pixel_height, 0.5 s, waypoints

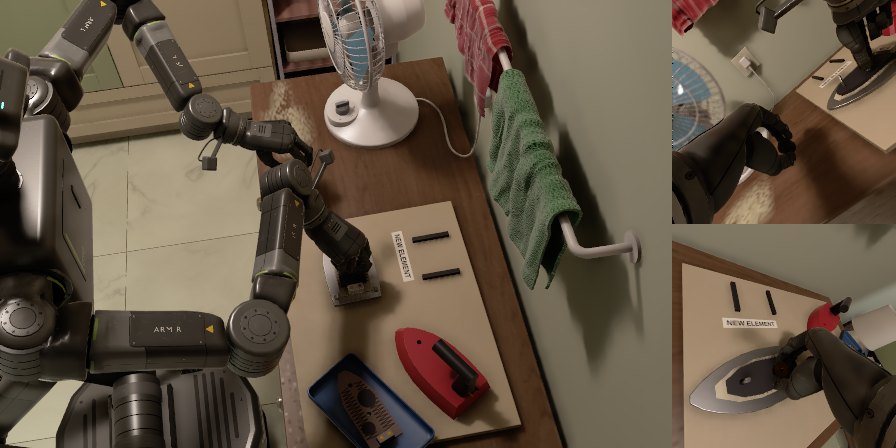R -58 1293 827, 1 100 1, 85 0 -52, 20, tips 15 29 124, 24 63 125, 6 64 125, -10 41 61, -22 40 55. L -164 1271 1039, 37 93 -1, -93 37 4, 20, tips 15 -29 124, 23 -62 126, 6 -65 126, -10 -41 64, -21 -39 58. Camera 1343, -5 82 58, 100 6 0

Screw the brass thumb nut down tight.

R348260052499473500506t500496500i500503500m500503500l500500500 L295168072500500500497t500497499i500501500m500502499r500500500l500500500
